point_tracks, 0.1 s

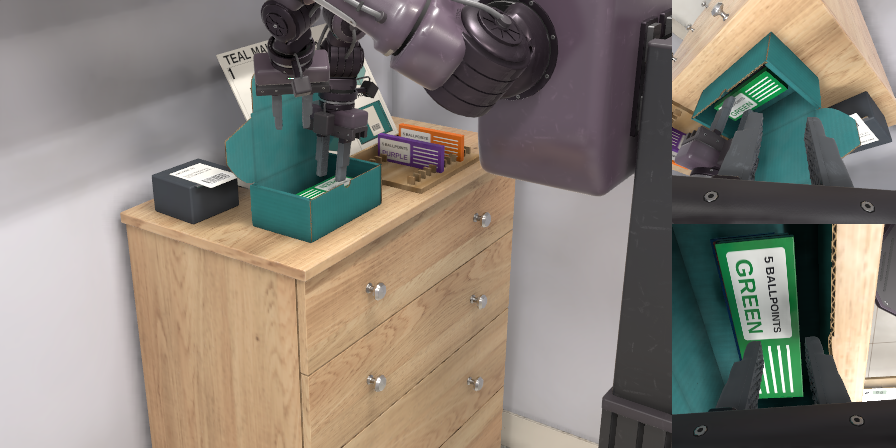R -8 -95 1747, -8 94 34, 79 26 -55, 32. L -69 -165 1524, -2 65 76, -99 7 -9, 32. Base. Camera 1647, -2 -92 -40
0: (335.6, 106.0, 1.707)
1: (319.1, 167.5, 1.762)
2: (341.8, 174.2, 1.733)
10: (290.5, 59.4, 1.432)
11: (274.9, 119.4, 1.521)
12: (307.7, 117.4, 1.526)
base: (0.000, 0.000, 0.000)

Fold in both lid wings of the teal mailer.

0: (340.4, 83.3, 1.706)
1: (323.3, 145.7, 1.759)
2: (345.7, 152.1, 1.730)
10: (272.5, 71.2, 1.440)
11: (262.3, 124.3, 1.539)
12: (294.8, 122.4, 1.539)
